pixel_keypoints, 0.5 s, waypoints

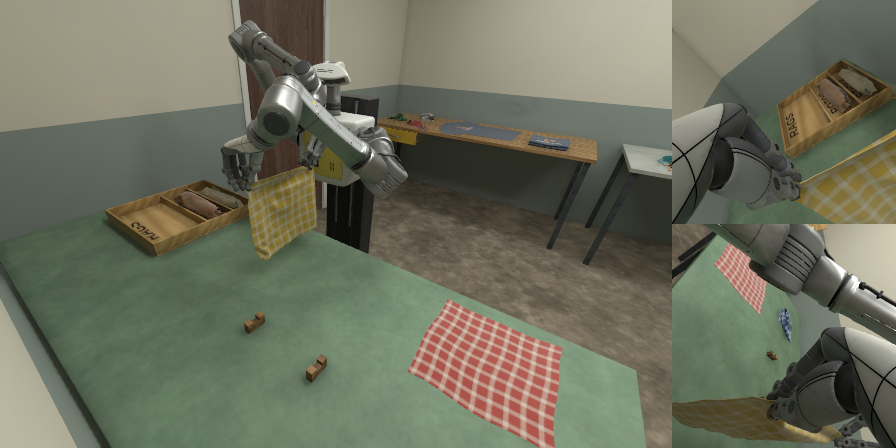R -85 -183 909, -41 90 15, 55 38 -74, 0, tips 18 48 134, 26 58 137, 5 50 134, -12 52 131. L -224 -99 742, -17 81 56, 84 42 -35, 0, tips 17 -43 136, 25 -54 136, 7 -49 135, -11 -51 131. Base. Camera 1410, 3 -87 -50

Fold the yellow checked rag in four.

R487377529470430528474432529t503529485i494477489m501493496r500500500 L411397529413466526408461526t505464483i495520491m499507496r500499500 B500500500
